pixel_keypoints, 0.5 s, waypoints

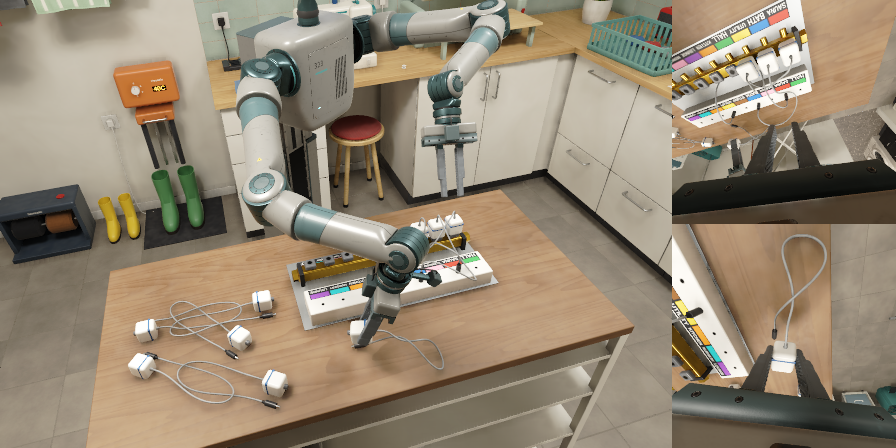R 63 235 1073, -27 72 64, -9 64 -76, 39. L 289 -80 1212, 8 100 5, 100 -8 0, 29. Base. Camera 949, -5 -79 -62

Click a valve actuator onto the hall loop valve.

R526515513537553515540578526 L611379500624450500605452500 B500499501
